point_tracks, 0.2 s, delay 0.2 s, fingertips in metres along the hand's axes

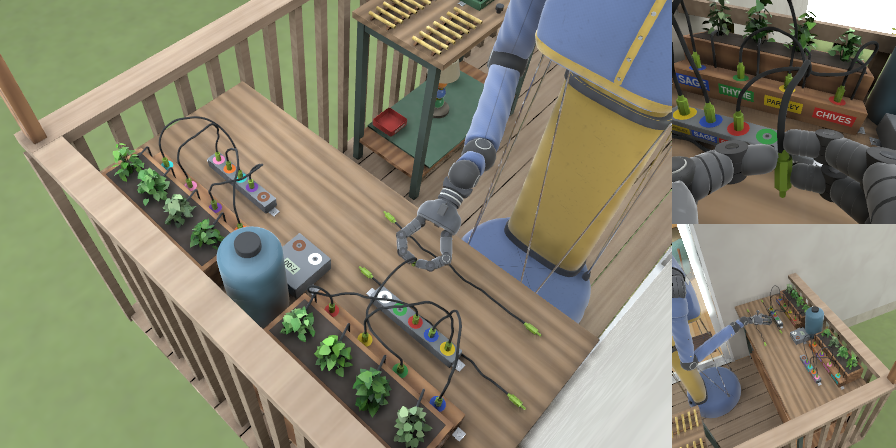R 190 100 1486, -51 85 -12, -85 -47 24, 6, tips 0 -17 158, 15 8 160, -15 15 159. Base. Camera 2195, 0 -58 -81
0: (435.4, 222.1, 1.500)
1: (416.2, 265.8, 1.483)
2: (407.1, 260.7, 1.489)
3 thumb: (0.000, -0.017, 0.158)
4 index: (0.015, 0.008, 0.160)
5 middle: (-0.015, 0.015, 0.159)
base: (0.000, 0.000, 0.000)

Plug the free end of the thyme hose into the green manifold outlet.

0: (422.4, 249.7, 1.510)
1: (407.7, 290.5, 1.452)
2: (400.1, 287.3, 1.458)
3 thumb: (0.000, 0.005, 0.143)
4 index: (0.015, -0.012, 0.147)
5 middle: (-0.015, -0.004, 0.148)
